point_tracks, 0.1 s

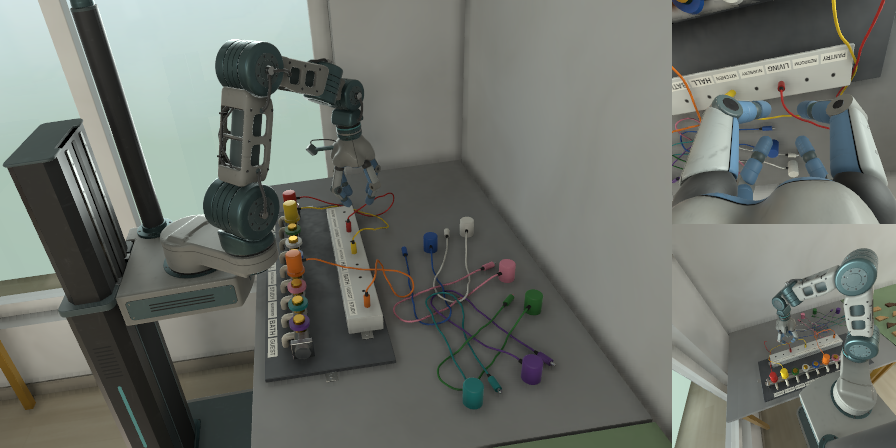R 56 -75 1345, 15 84 52, 74 -44 50, 54, tips 0 -36 158, 36 0 157, 0 37 158, -37 0 157. Base. Camera 782, -10 -85 -52
0: (351.0, 149.7, 1.283)
1: (346.5, 199.4, 1.327)
2: (367.9, 187.1, 1.364)
3: (0.000, -0.036, 0.158)
4: (0.036, 0.000, 0.157)
5: (0.000, 0.037, 0.158)
6: (-0.037, 0.000, 0.157)
base: (0.000, 0.000, 0.000)

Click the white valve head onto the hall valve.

0: (370.9, 142.8, 1.276)
1: (362.7, 191.4, 1.329)
2: (389.2, 182.6, 1.348)
4: (0.037, 0.000, 0.157)
5: (0.000, 0.036, 0.157)
6: (-0.036, 0.000, 0.157)
